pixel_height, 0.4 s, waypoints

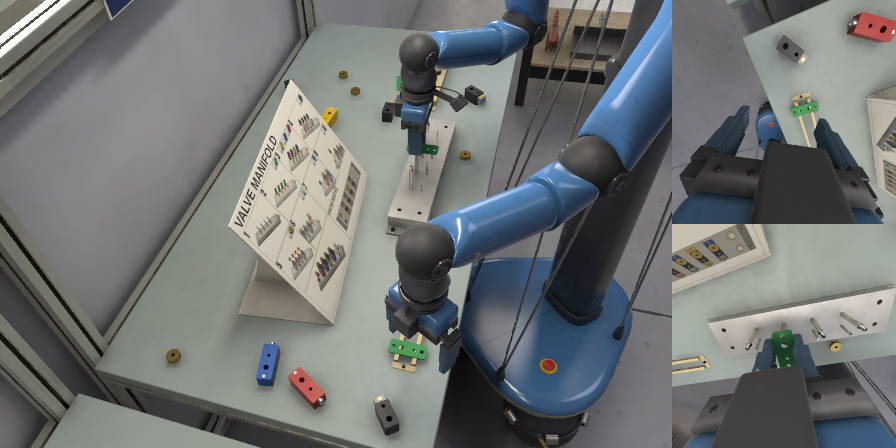R 104 832 992, 0 100 0, 31 0 95, 28. L 63 813 488, 0 100 0, -68 0 73, 94. Base. Camera 953, -6 73 68, 100 9 0

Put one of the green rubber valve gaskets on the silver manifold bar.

R416150102500500500472 L420341140 B500500500
